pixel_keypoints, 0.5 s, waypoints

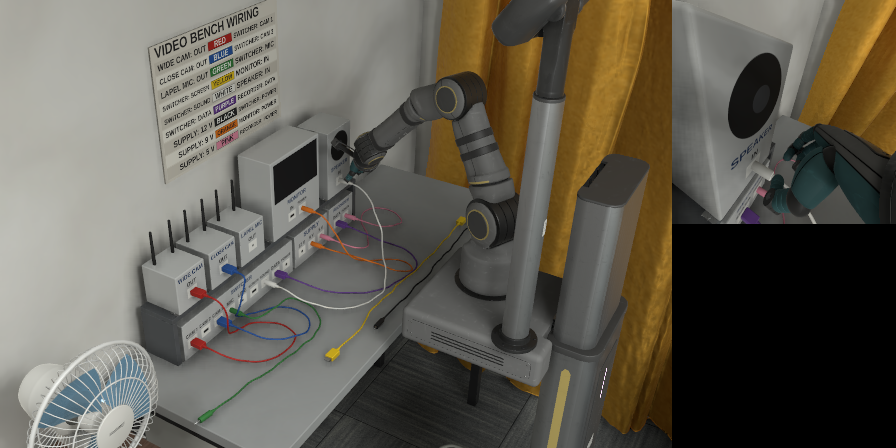R 39 -122 2110, -45 60 66, 49 -45 74, 13, tips 14 22 90, 14 57 91, 6 37 59. Base. Camera 1174, 0 -85 -52

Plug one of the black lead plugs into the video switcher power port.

R578357481550415467549409466t500500500i500500500m500500503 B500500500
